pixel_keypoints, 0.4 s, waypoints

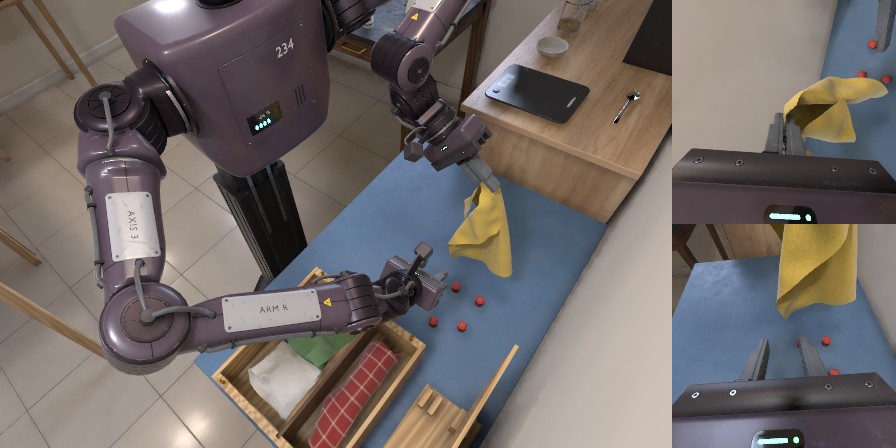R 199 93 837, 58 -16 80, 75 48 -45, 37. L 272 -69 719, 68 72 14, -39 19 90, 2. Base. Camera 901, -10 -59 -80

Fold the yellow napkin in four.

R587573538597541536623564534 L609365500648442497655439503 B500500500
